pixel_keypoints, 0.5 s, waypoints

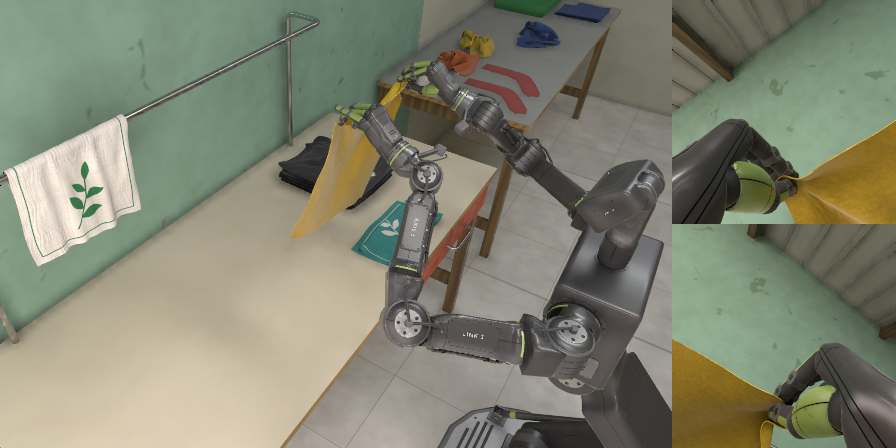R 168 -356 1387, -86 -10 50, -21 -83 -52, 0, tips 17 41 125, 22 51 126, 8 50 126, -13 47 122, -28 49 110. L 30 -230 1221, -75 -21 63, 17 86 49, 0, tips 15 -43 124, 21 -51 126, 5 -49 126, -12 -47 121, -28 -88 110. Base. Camera 1968, 3 -77 -63

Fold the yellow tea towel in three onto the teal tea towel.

R611283501566290501565279501t504539478i497476488m497488493r500500500l500500500 L556350501512348501511335501t506463479i498523489m500512493r500500500l500499500 B489366501
